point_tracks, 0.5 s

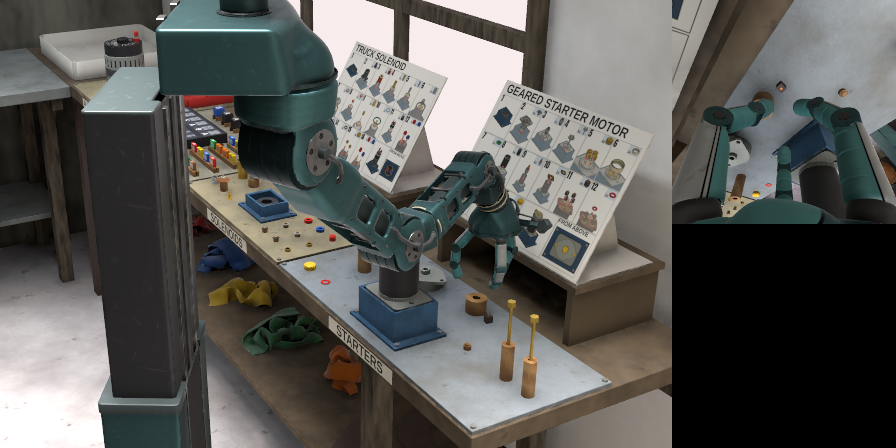R 294 100 1890, -1 92 39, -77 24 -59, 54, tips 0 -22 153, 18 10 153, -54 31 153. Base. Camera 951, 0 -92 -40
0: (494.4, 217.5, 1.844)
1: (502.7, 270.6, 1.912)
2: (476.2, 281.0, 1.869)
3: (0.000, -0.022, 0.153)
4: (0.018, 0.010, 0.153)
5: (-0.054, 0.031, 0.153)
base: (0.000, 0.000, 0.000)

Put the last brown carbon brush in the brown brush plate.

0: (493.4, 237.2, 1.857)
1: (503.1, 288.6, 1.926)
2: (476.3, 300.0, 1.884)
4: (0.018, 0.011, 0.153)
5: (-0.055, 0.031, 0.153)
